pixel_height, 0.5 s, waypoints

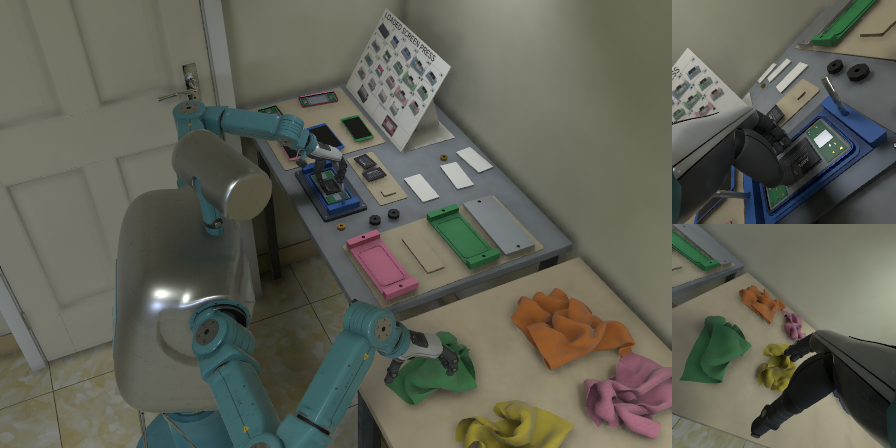R 134 1124 795, 0 100 0, 97 0 23, 96, tips 15 -12 123, 21 106 124, 4 106 125. L -45 1275 1567, 1 100 0, -92 1 -39, 32, tips 15 -23 124, 21 -71 126, 4 -70 125. Base. Camera 1318, -2 68 73, 100 2 0

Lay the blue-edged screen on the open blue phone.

L329174062500500500501t500500500i500500500m500500500
